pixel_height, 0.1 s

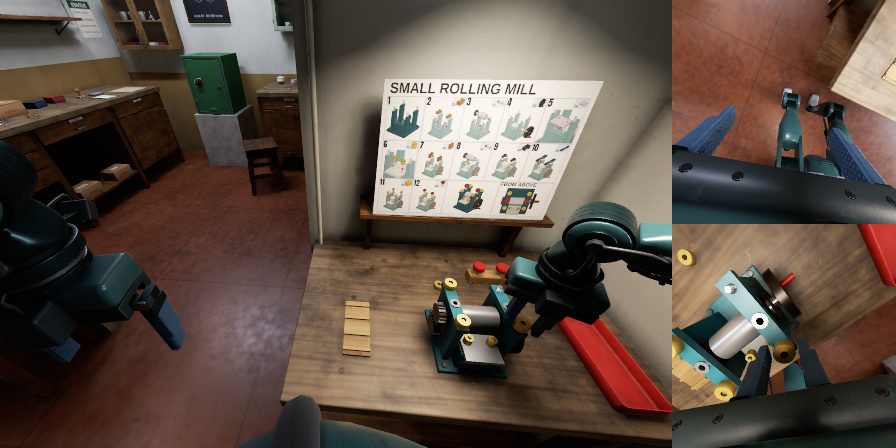R 329 409 241, 0 100 0, 87 0 -50, 32. L -251 289 146, 0 100 -1, 99 0 12, 110. Base. Camera 559, 0 61 79, 100 0 0

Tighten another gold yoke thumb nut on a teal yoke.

R522322151500442500500 B500500500
